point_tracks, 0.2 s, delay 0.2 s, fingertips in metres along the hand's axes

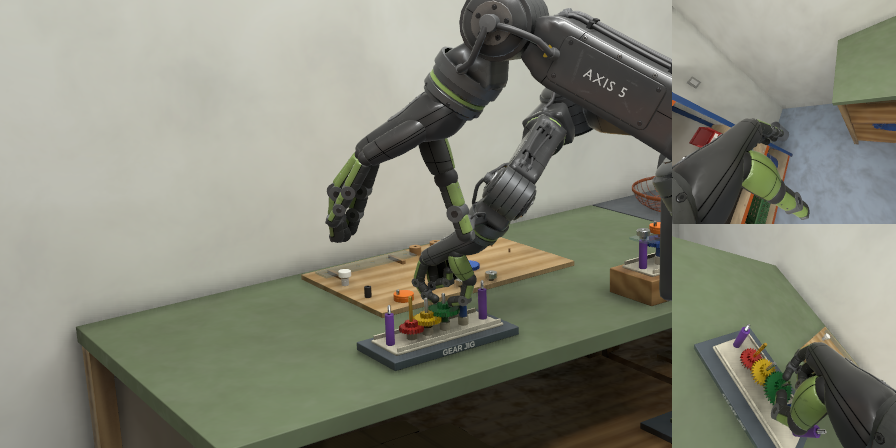R 172 130 1784, 3 96 28, -82 -14 56, 8, tips 18 30 107, 18 61 109, 6 45 63, -10 43 56, -22 41 51. L 66 3 1081, 6 96 27, 94 3 -34, 96, tips 15 12 123, 21 -106 124, 4 -106 125, -13 -107 122, -28 -104 102. Base. Camera 1517, -6 -96 -26
0: (442.7, 232.8, 1.750)
1: (450.4, 306.4, 1.776)
2: (435.3, 303.2, 1.792)
3 thumb: (0.018, 0.030, 0.107)
4 index: (0.018, 0.061, 0.109)
5 middle: (0.006, 0.045, 0.063)
6 ring: (-0.010, 0.043, 0.056)
7 little: (-0.022, 0.041, 0.051)
10: (398.2, 103.3, 1.049)
11: (462.7, 228.7, 1.061)
12: (347.2, 224.4, 1.101)
13 thumb: (0.015, 0.012, 0.123)
14 index: (0.021, -0.106, 0.124)
15 middle: (0.004, -0.106, 0.125)
16 ring: (-0.013, -0.107, 0.122)
17 little: (-0.028, -0.104, 0.102)
base: (0.000, 0.000, 0.000)

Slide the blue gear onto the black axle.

0: (442.7, 232.9, 1.750)
1: (453.0, 307.0, 1.774)
2: (432.7, 302.8, 1.794)
3 thumb: (0.017, 0.024, 0.107)
4 index: (0.017, 0.070, 0.108)
5 middle: (0.006, 0.042, 0.071)
6 ring: (-0.010, 0.041, 0.062)
7 little: (-0.021, 0.040, 0.055)
10: (398.2, 103.3, 1.049)
11: (462.6, 228.8, 1.061)
12: (347.1, 224.3, 1.101)
